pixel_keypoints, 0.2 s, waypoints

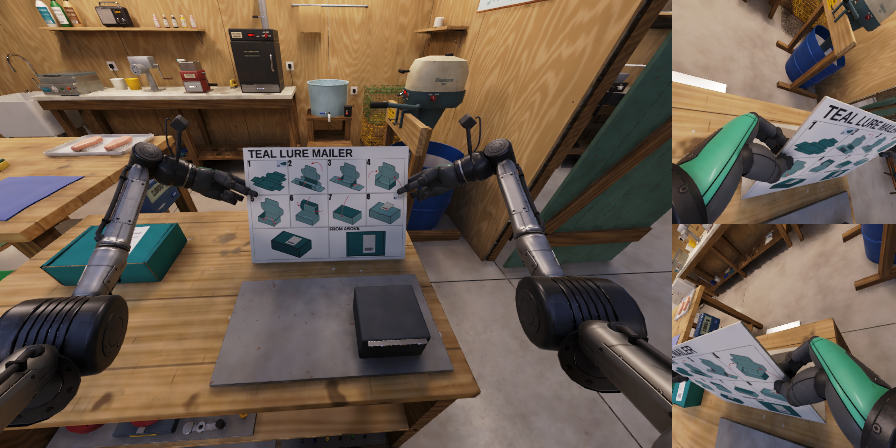R 172 -88 595, -90 44 3, -4 -15 99, 0, tips 16 39 124, 24 51 125, 6 52 124, -9 40 59, -21 40 54. L -212 -79 581, 91 40 9, 3 15 -99, 0, tips 15 -39 123, 24 -52 125, 4 -52 124, -10 -41 57, -22 -41 52. Base. Head -2 32. Camera 476, 0 -78 -63

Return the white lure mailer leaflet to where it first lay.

R608402466568433461564433476t503525489i496486494m499490494r500501498l500500499 L370407469413437469416437470t503476489i497512494m501510494r500500500l501500501 B500499500
